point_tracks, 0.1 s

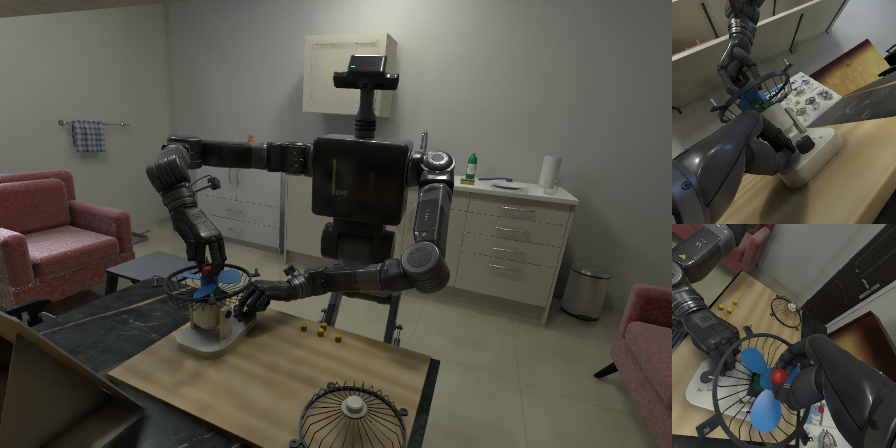R -281 100 764, -7 96 28, 81 22 -54, 19, tips 14 29 124, 24 65 125, 6 62 124, -10 40 59, -21 39 54. L -234 228 864, -64 73 -25, 48 64 60, 0, tips 16 -48 122, 25 -51 126, 6 -49 125, -10 -41 60, -21 -40 55. Base. Camera 1267, 6 -96 -28
0: (204.8, 215.7, 0.730)
1: (201.2, 265.8, 0.775)
2: (212.3, 271.0, 0.753)
3: (0.014, 0.029, 0.124)
4: (0.024, 0.065, 0.125)
5: (0.006, 0.062, 0.124)
6: (-0.010, 0.040, 0.059)
7: (-0.021, 0.039, 0.054)
10: (273.6, 277.8, 0.895)
11: (243.1, 316.8, 0.870)
12: (237.9, 312.9, 0.858)
13: (0.016, -0.048, 0.122)
14: (0.025, -0.051, 0.126)
15: (0.006, -0.049, 0.125)
16: (-0.010, -0.041, 0.060)
17: (-0.021, -0.040, 0.055)
base: (0.000, 0.000, 0.000)

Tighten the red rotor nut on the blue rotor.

0: (204.3, 215.2, 0.731)
1: (205.4, 266.0, 0.774)
2: (208.1, 270.1, 0.754)
3: (0.017, 0.040, 0.121)
4: (0.023, 0.058, 0.124)
5: (0.006, 0.058, 0.123)
6: (-0.010, 0.041, 0.057)
7: (-0.021, 0.039, 0.053)
10: (273.5, 278.2, 0.895)
11: (243.1, 317.2, 0.870)
12: (237.9, 313.4, 0.858)
14: (0.023, -0.045, 0.124)
15: (0.006, -0.046, 0.123)
